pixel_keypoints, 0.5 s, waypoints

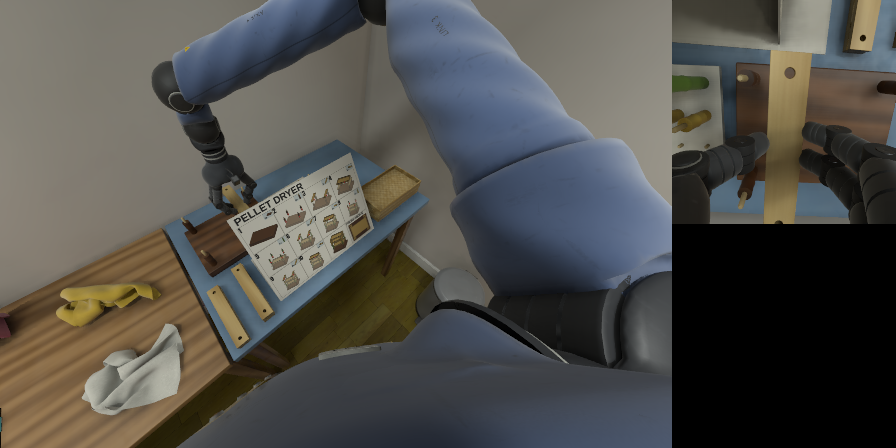R -320 -69 740, 0 62 78, -74 52 -42, 30, tips 0 -26 176, 15 26 178, -15 26 178. Base. Camera 1481, 0 -60 -80

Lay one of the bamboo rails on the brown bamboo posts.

R396421530414459522404467531t500521492i500484495m500483494 B500500500
